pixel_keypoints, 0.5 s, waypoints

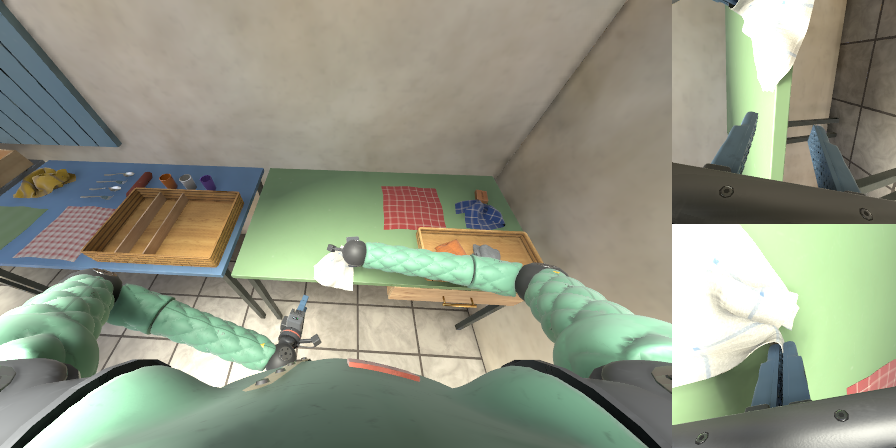R 68 113 946, 2 9 100, -7 -99 9, 2. L -116 295 822, 20 -46 87, -17 85 49, 50. Base. Head 0 52. Camera 1668, 0 -61 -79

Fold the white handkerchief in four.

R517528513515536508515532508 L480667522482628516485611510 B500500500 E501500
